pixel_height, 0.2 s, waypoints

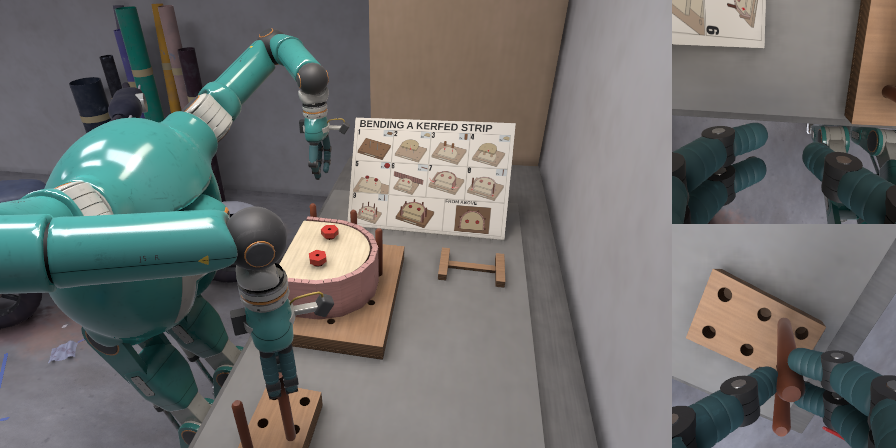R -108 532 451, 0 100 0, 27 0 -96, 5, tips 0 -11 144, 12 11 146, -12 12 146. L -72 539 1122, 0 100 0, -24 0 -97, 21, tips 0 20 146, 12 -18 147, -12 -18 147. Base. Camera 739, -3 53 85, 100 6 0

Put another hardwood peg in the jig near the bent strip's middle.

R299352206500500500495t500507497i500495498m500494498 L319169199t500500500i500500500m500500500 B500500500
